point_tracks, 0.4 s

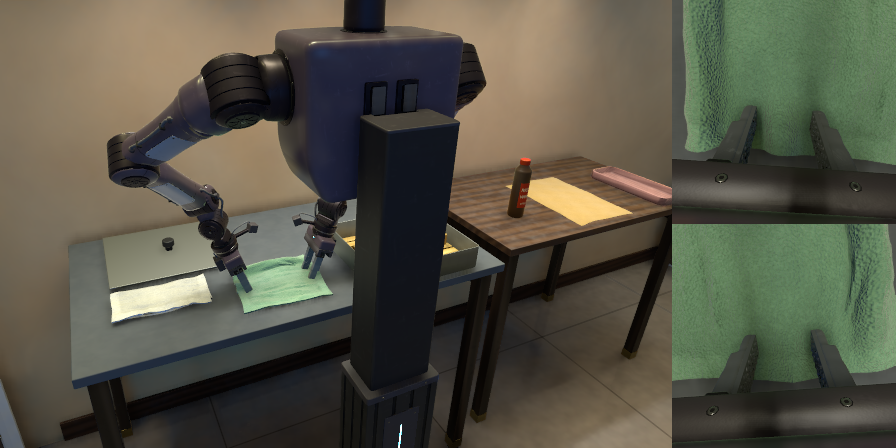R -79 134 1499, -33 89 30, -39 -42 82, 46. L -255 164 1433, 29 79 54, 39 42 -82, 47. Base. Camera 1630, 2 -89 -45
0: (321.3, 232.5, 1.463)
1: (312.0, 274.5, 1.472)
2: (304.2, 263.4, 1.527)
10: (226.7, 249.0, 1.367)
11: (247.2, 287.6, 1.405)
12: (241.4, 275.3, 1.460)
base: (0.000, 0.000, 0.000)

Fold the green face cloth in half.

0: (321.5, 233.7, 1.465)
1: (311.3, 274.4, 1.479)
2: (305.2, 265.6, 1.522)
10: (226.8, 250.2, 1.369)
11: (247.0, 288.0, 1.410)
12: (241.8, 277.1, 1.458)
